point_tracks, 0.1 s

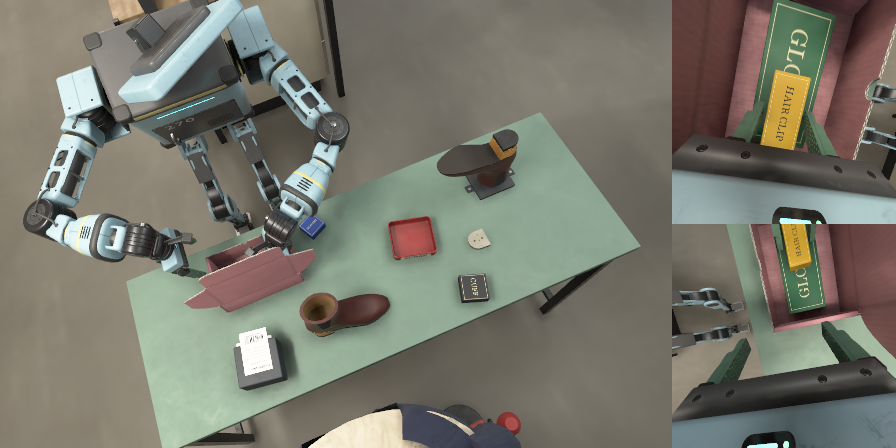R -393 95 1350, 41 25 88, 38 83 -42, 100. L -195 114 1442, -24 52 82, -38 -83 42, 54. Base. Camera 1376, -10 -41 -91
0: (164.1, 247.9, 1.245)
1: (189.7, 238.7, 1.375)
2: (200.7, 275.2, 1.325)
10: (275.5, 241.3, 1.344)
11: (266.0, 250.5, 1.457)
12: (274.0, 271.7, 1.426)
base: (0.000, 0.000, 0.000)

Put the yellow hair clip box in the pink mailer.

0: (164.2, 247.9, 1.245)
1: (189.7, 238.6, 1.375)
2: (200.7, 275.2, 1.325)
10: (275.5, 241.4, 1.344)
11: (265.6, 249.8, 1.459)
12: (274.3, 272.7, 1.425)
